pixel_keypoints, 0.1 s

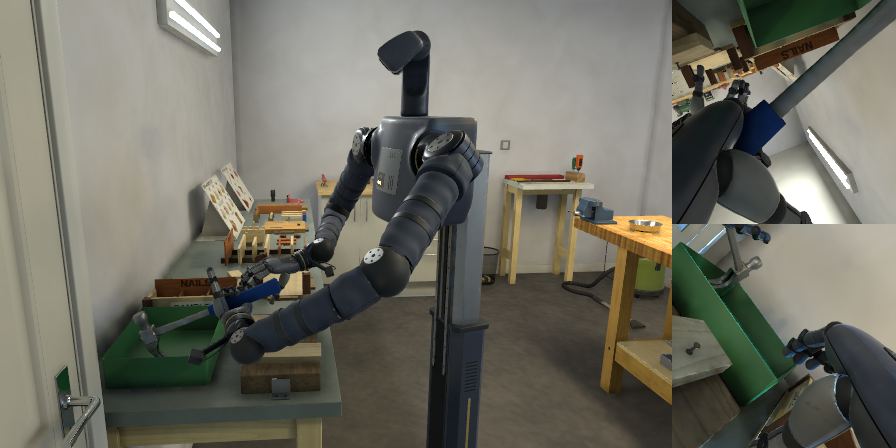R -215 197 1424, -59 81 3, -63 -43 -65, 88, tips 15 -5 125, 20 99 126, 4 98 125, -12 99 121, -27 98 106. L -278 132 1161, -43 -82 38, 5 -44 -90, 72, tips 15 12 123, 15 -105 124, 7 -44 74, -9 -38 70, -21 -35 66. Base. Camera 568, 0 -97 -22

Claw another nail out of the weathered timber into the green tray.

R448552500436611498410592502t500500500i500500500m500500500r500500500l500501500 L392621495366544493376568499t500500500i501499500m500498494r499494491l499492488 B500500500
